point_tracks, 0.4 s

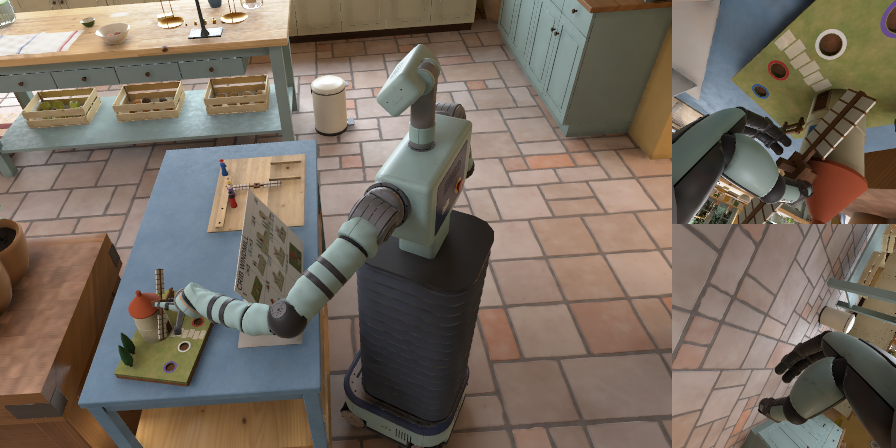R 420 -101 2227, 77 20 60, -57 -20 80, 30, tips 13 18 105, 17 61 105, 4 60 106. L -486 228 1455, -93 7 37, -37 -10 -92, 43, tips 12 -11 105, 18 -67 105, 3 -67 105. Base. Camera 2134, -6 -73 -68
0: (413.1, 193.2, 2.154)
1: (436.0, 200.7, 2.207)
2: (427.7, 198.9, 2.247)
3: (0.013, 0.018, 0.105)
4: (0.017, 0.061, 0.105)
5: (0.004, 0.060, 0.106)
10: (198.8, 302.9, 1.411)
11: (156.0, 303.8, 1.426)
12: (171.1, 302.8, 1.484)
13: (0.012, -0.011, 0.105)
14: (0.018, -0.067, 0.105)
15: (0.003, -0.067, 0.105)
base: (0.000, 0.000, 0.000)

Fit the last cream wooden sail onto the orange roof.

0: (413.0, 193.2, 2.154)
1: (435.9, 200.7, 2.207)
2: (427.6, 198.9, 2.247)
4: (0.017, 0.060, 0.105)
10: (209.0, 300.2, 1.395)
11: (165.1, 302.2, 1.407)
12: (179.6, 301.0, 1.466)
13: (0.012, -0.012, 0.105)
